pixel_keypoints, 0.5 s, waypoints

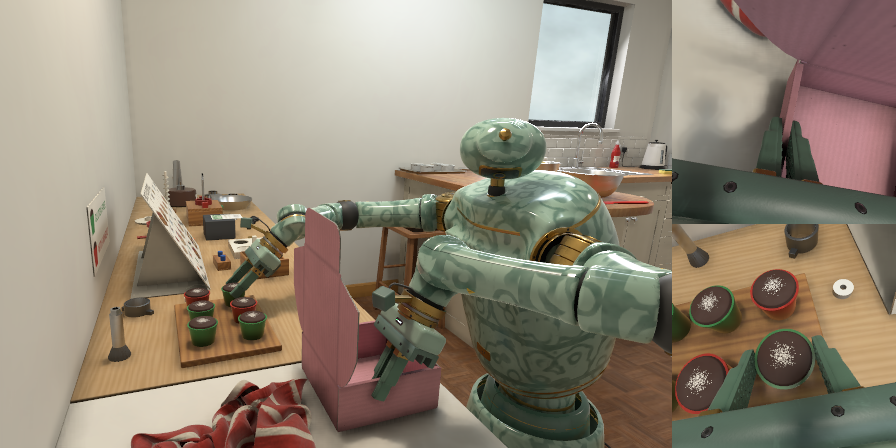R -240 150 1028, -67 74 -9, -37 -23 90, 57. L 64 248 654, -46 89 4, -36 -23 90, 6. Base. Camera 448, 3 -97 -23

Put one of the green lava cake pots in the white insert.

R437492527405552531401539524 L578639500537735503546752497 B500500500
